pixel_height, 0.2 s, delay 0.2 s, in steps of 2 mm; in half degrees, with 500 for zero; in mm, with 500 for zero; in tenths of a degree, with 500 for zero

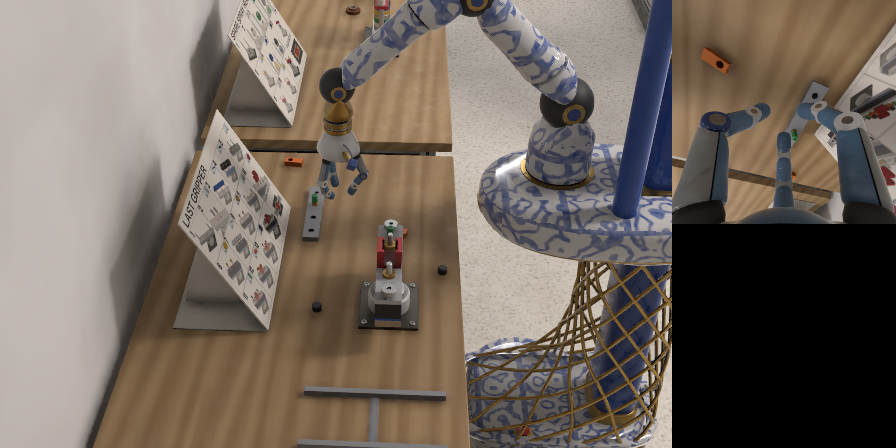R -13 1170 1701, 0 100 0, -98 0 20, 37, tips 0 -26 147, 23 13 146, -23 13 146. Base. Camera 2142, -1 60 80, 100 2 0

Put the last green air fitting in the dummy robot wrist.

R320179472500500501499t500500500i500500500m499500501 B500500500
